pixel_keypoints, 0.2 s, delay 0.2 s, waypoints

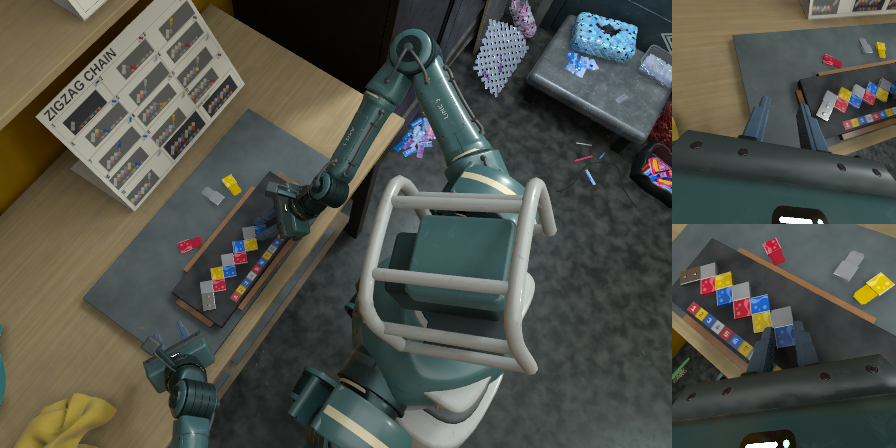R -163 10 1251, -72 37 58, -20 -92 34, 25. L -316 209 1090, -42 -35 84, 85 -46 24, 35. Base. Camera 1229, 6 -37 -93

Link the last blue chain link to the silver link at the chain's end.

R474445492437497491433462494 L367627552365574547341594548 B500500500
